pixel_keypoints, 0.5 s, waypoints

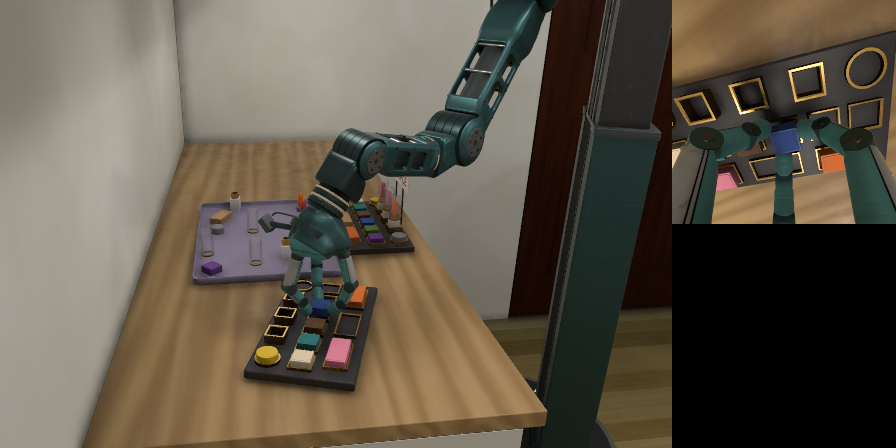R -26 124 946, -2 93 37, 80 -21 56, 29, tips 0 -23 152, 19 11 152, -19 11 152. Base. Camera 510, 2 -93 -37

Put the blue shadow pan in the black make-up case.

R483516503469628501496613504t500497500i503501500m497501500 B500500500
